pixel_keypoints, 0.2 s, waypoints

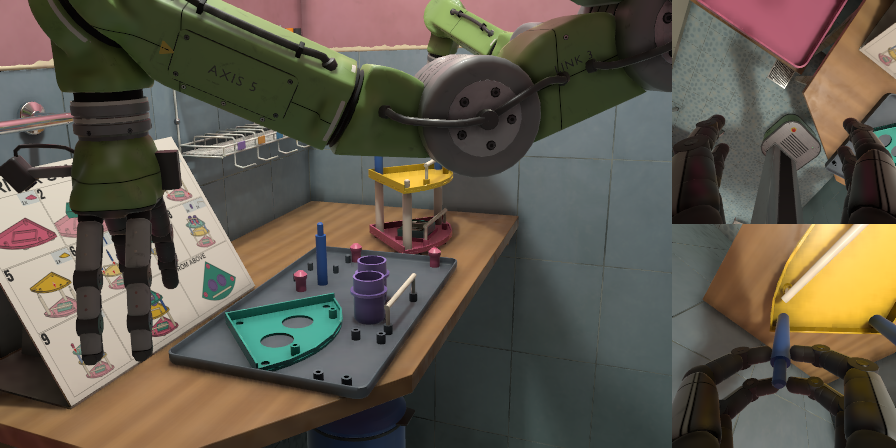R 213 -197 1412, -3 85 53, -93 17 -32, 15, tips 18 -18 131, 18 13 131, -18 10 130, -18 -13 130. L -174 72 557, 3 96 27, -10 -27 96, 126, tips 18 74 147, 18 -74 147, -18 -74 147, -18 74 147. Base. Camera 409, -4 -96 -27

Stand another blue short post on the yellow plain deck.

R601289500599366499591368502t500503499i500497499m500500500r500501500 L283419500315578500282678500 B500500500
